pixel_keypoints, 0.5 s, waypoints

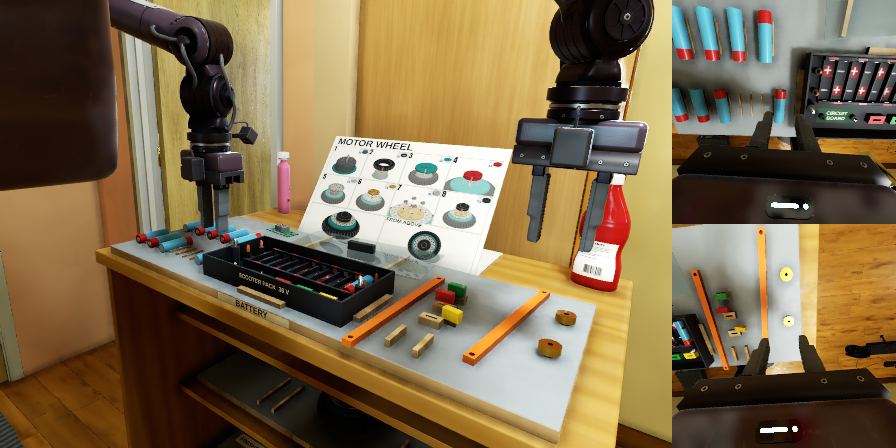R 243 11 455, -3 96 27, 81 18 -56, 40. L -208 -2 719, -2 97 26, 78 18 -60, 31. Base. Camera 280, 3 -96 -26

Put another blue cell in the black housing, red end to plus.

R743345500 L373415514385522514367514514 B500500500
